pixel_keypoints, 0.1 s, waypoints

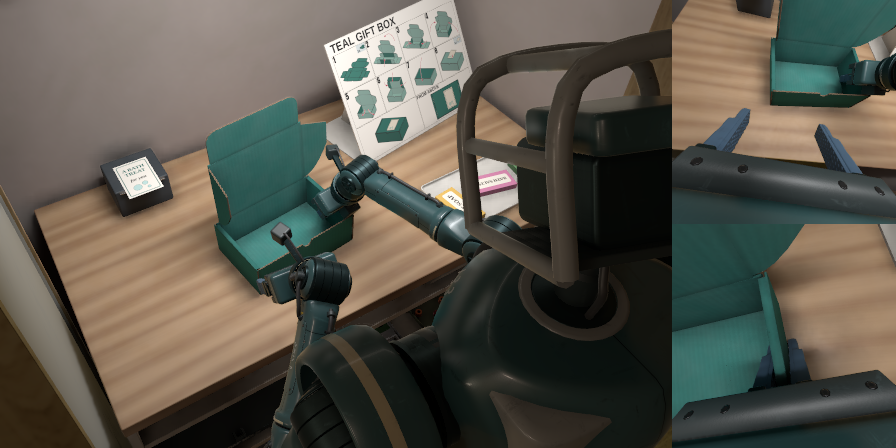R -21 -31 1371, -32 30 90, 78 -46 43, 14. L -83 88 1088, -32 3 95, 89 -33 31, 88. Base. Camera 1000, 0 -69 -73

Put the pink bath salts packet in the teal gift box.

R512422467484459467501445472 L471578501481556502421592500 B501499500
